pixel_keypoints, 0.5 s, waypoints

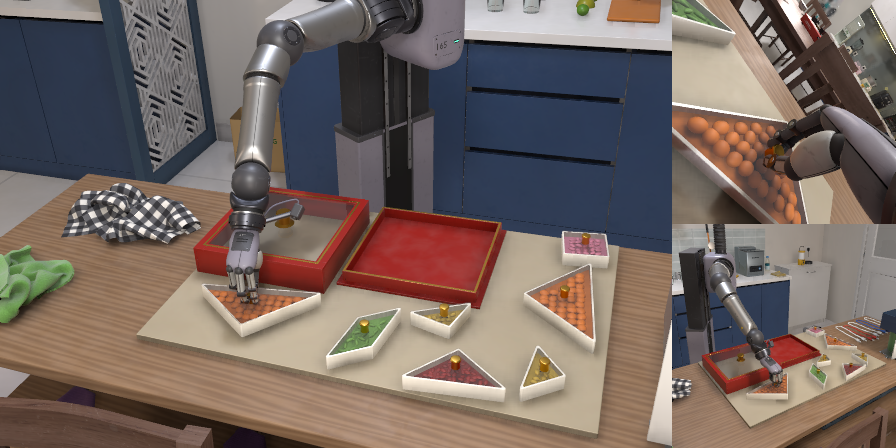R -149 126 1362, 4 90 44, -19 44 -88, 7, tips 13 27 105, 20 46 106, 6 47 105, -9 34 51. Base. Camera 852, -6 -86 -51

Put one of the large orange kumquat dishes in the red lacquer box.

R440436491446526489443534494t502513495i498493497m499495497r500501497 B500500500
